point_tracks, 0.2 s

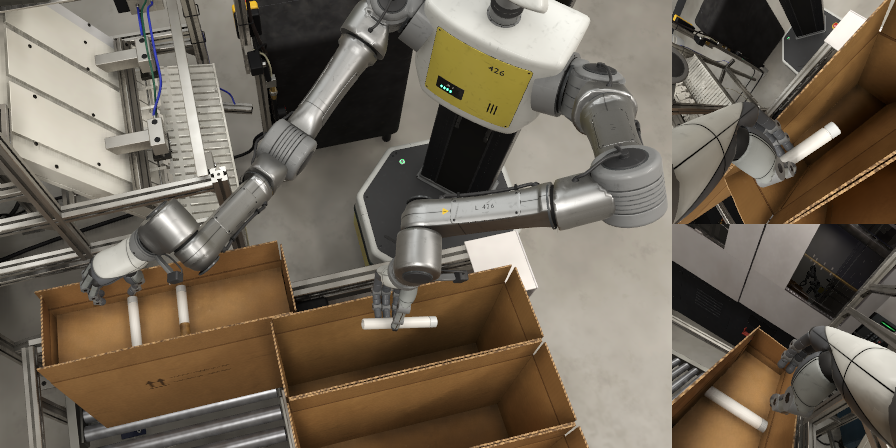R -434 138 1384, -19 53 82, -94 14 -31, 42, tips 14 22 134, 25 79 135, 6 80 135, -11 81 131. L 111 181 1353, -10 87 47, 19 49 -85, 15, tips 16 -33 134, 25 -64 135, 7 -64 135, -11 -63 131. Camera 2368, 1 -40 -91
0: (111.2, 263.6, 1.285)
1: (131.5, 290.3, 1.394)
2: (99.1, 295.6, 1.374)
3: (0.014, 0.022, 0.134)
4: (0.025, 0.079, 0.135)
5: (0.006, 0.080, 0.135)
6: (-0.011, 0.081, 0.131)
10: (401.8, 264.1, 1.296)
11: (394.9, 322.2, 1.338)
12: (390.2, 311.2, 1.368)
13: (0.016, -0.033, 0.134)
14: (0.025, -0.064, 0.135)
15: (0.007, -0.064, 0.135)
16: (-0.011, -0.063, 0.131)

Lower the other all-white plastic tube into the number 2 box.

0: (106.8, 267.6, 1.295)
1: (131.3, 293.8, 1.403)
2: (99.3, 299.0, 1.388)
3: (0.014, 0.021, 0.134)
10: (399.9, 269.2, 1.290)
11: (396.4, 322.9, 1.345)
12: (394.3, 316.1, 1.362)
13: (0.016, -0.047, 0.130)
14: (0.024, -0.057, 0.132)
15: (0.006, -0.059, 0.133)
16: (-0.011, -0.062, 0.131)
